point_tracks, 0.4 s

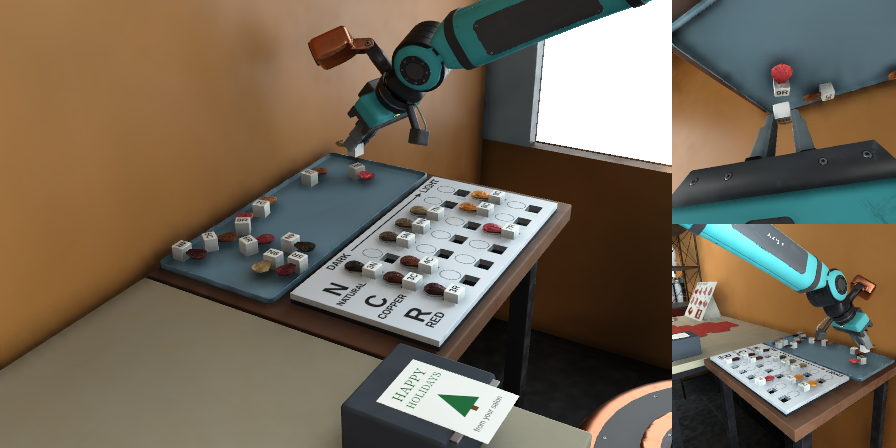R 37 -141 1390, -44 48 76, -69 36 -63, 21. Base. Camera 589, -3 -89 -46
0: (391.3, 97.1, 1.299)
1: (364.6, 136.1, 1.403)
2: (348.3, 143.2, 1.377)
base: (0.000, 0.000, 0.000)

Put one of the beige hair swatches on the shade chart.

0: (449.9, 108.8, 1.230)
1: (411.2, 151.0, 1.326)
2: (400.7, 157.5, 1.305)
